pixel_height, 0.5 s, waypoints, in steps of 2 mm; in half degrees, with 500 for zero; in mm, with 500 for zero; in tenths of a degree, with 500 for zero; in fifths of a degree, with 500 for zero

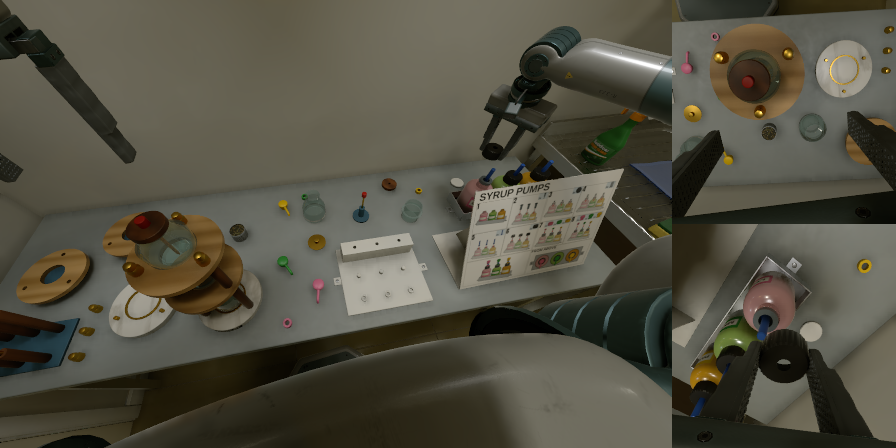R 455 440 565, 18 97 15, -64 0 77, 47. L -354 208 247, 0 100 0, -97 0 -26, 128. Base. Head -15 55. Camera 1489, 0 82 57, 100 0 0

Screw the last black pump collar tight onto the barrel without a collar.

R503153514500472500494 L066159640 B500500500 E500500
